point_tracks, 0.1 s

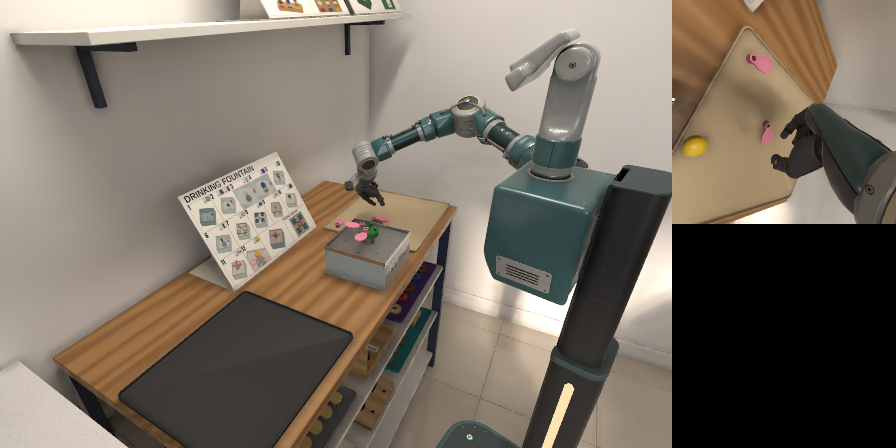R 145 -74 1353, 62 65 44, -55 -4 83, 17, tips 15 25 124, 15 69 125, 7 44 74, -10 40 66, -22 39 59. Base. Camera 1565, -3 -88 -48
0: (355.9, 177.8, 1.301)
1: (379.7, 201.8, 1.338)
2: (373.0, 201.9, 1.369)
3: (0.015, 0.025, 0.124)
4: (0.015, 0.069, 0.125)
5: (0.007, 0.044, 0.074)
6: (-0.010, 0.040, 0.066)
7: (-0.022, 0.039, 0.059)
base: (0.000, 0.000, 0.000)

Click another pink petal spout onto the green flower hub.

0: (353.4, 180.4, 1.312)
1: (378.0, 203.6, 1.347)
2: (372.3, 202.6, 1.380)
3: (0.015, 0.024, 0.125)
6: (-0.010, 0.041, 0.066)
